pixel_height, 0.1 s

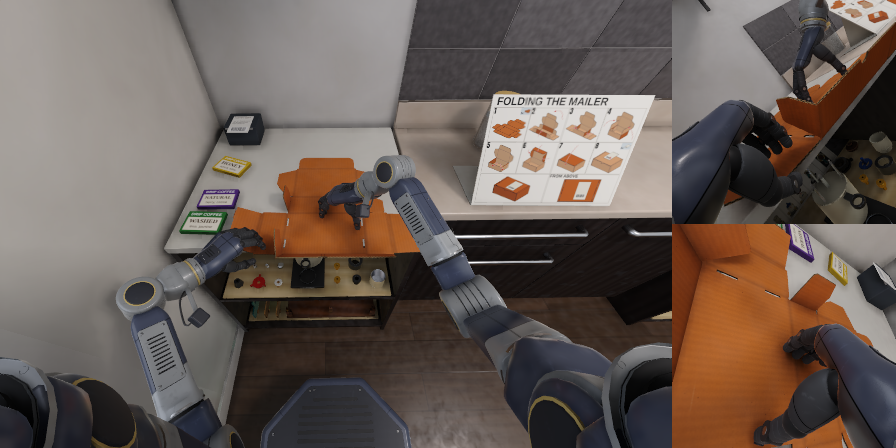R 11 539 456, -1 100 2, -90 -2 42, 93, tips 15 -7 124, 21 101 125, 4 100 125, -12 101 122, -28 101 104. L -201 529 336, 39 79 48, -50 62 -61, 30, tips 15 -24 124, 21 -69 125, 4 -70 125, -12 -70 122, -28 -72 109. Base. Camera 555, 0 77 63, 100 0 0

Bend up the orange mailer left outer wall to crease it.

R339222002497500498496t500504501i500500500m499501500r500500500l500501500 L256252022500500500511t500509500i500491500m500491500r500491500l500492500 B500500500
